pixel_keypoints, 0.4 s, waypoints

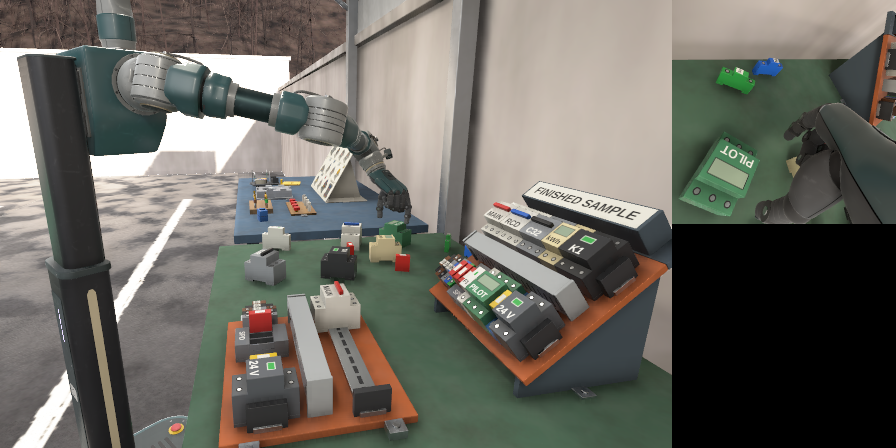R 166 -21 1187, -2 97 26, 75 18 -64, 52, tips 15 1 124, 15 92 126, 6 44 74, -10 40 66, -22 39 59. Base. Camera 390, 0 -96 -27

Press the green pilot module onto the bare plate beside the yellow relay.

R561425536549481534569487537t500500500i500501500m500500500l500500500 B500500500
